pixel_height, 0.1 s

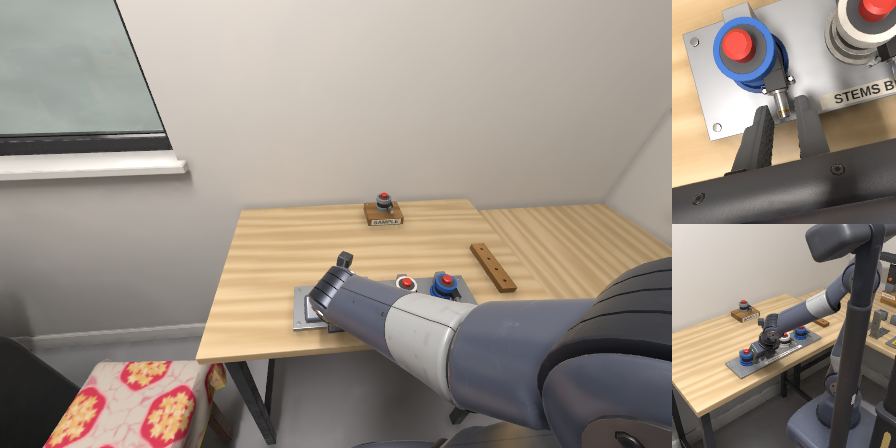R -6 531 356, -4 88 46, 100 0 9, 22. Base. Camera 584, 0 62 79, 100 0 0

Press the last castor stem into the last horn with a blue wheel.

R337306083500500500540 B500500500
